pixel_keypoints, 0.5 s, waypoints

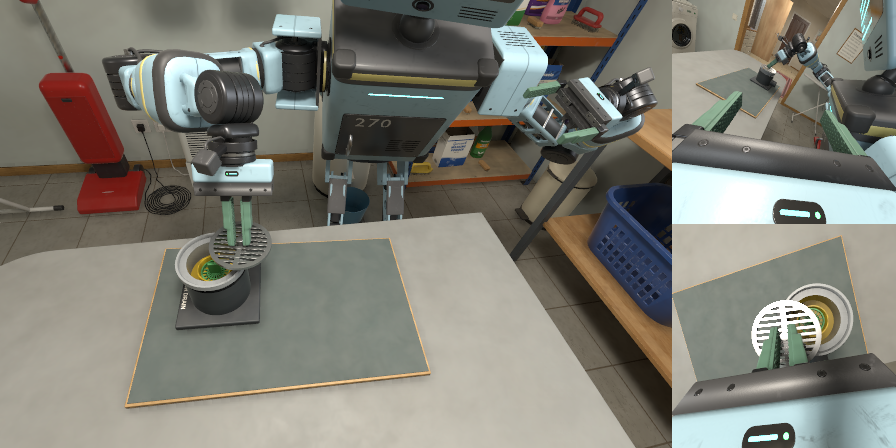R -155 20 549, -3 94 34, -99 1 -11, 12. L 409 -211 663, -95 23 -22, -30 -86 41, 110. Base. Camera 590, 8 -67 -73

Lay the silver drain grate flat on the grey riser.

R373413484387526484374527487 L757322500 B500500500
